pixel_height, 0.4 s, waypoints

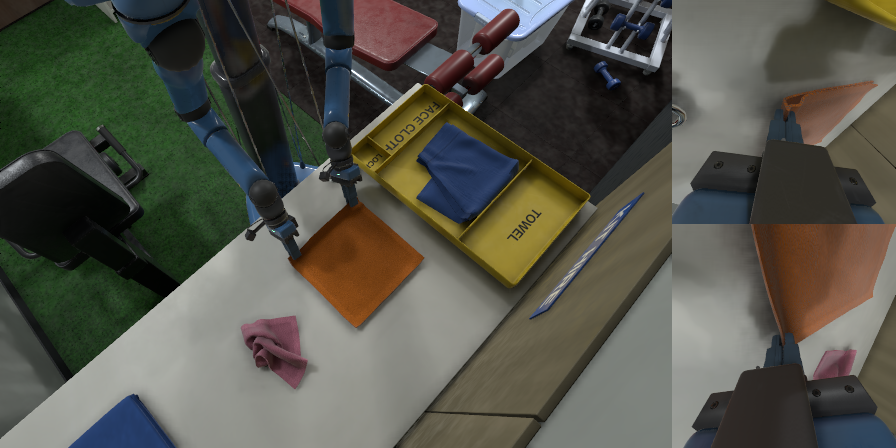R -173 1176 429, 30 82 -49, 61 -55 -56, 6. L 3 1176 601, 20 79 -57, 64 -55 -54, 4. Base. Camera 1206, -4 91 41, 100 4 0

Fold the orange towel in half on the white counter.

R294252031500500500504 L351201030500500500515
